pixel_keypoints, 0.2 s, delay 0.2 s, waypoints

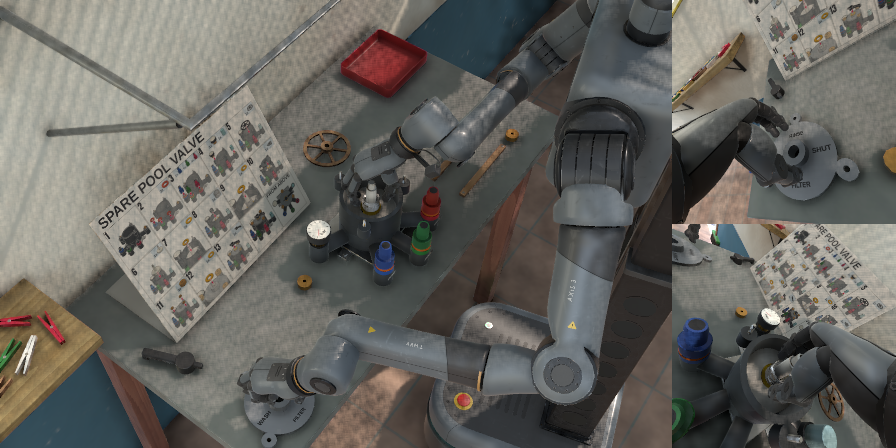R 70 -55 1657, -1 61 79, -100 4 -4, 41, tips 17 17 124, 26 75 125, 6 73 124, -13 42 58. L -104 298 1468, 0 58 81, 96 24 -17, 62, tips 17 -8 123, 27 -86 125, 6 -86 125, -13 -40 67. Camera 1407, 0 -59 -80

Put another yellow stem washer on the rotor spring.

R537381483555441484514444484t500491500i501511500m500513501r500499506 L437703500461757500421740500t500500501i500500500m500500500r500500499
